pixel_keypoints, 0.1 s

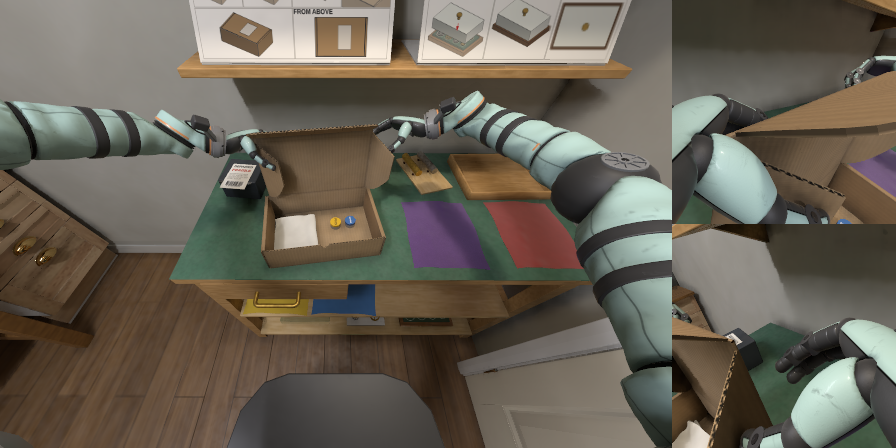R 104 -195 555, -75 65 13, -50 -68 53, 51, tips 12 9 105, 18 72 106, 4 72 105. L -134 -155 524, 81 55 21, -35 74 -58, 48, tips 13 -6 105, 18 -68 105, 3 -67 105. Base. Head 0 43. Camera 536, 0 -62 -79

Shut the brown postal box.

R577333490548396486529373493t500498500i500500500m500500500 L396351500436412504448389496t501498500i500502500m500500500 B500500500 E499500
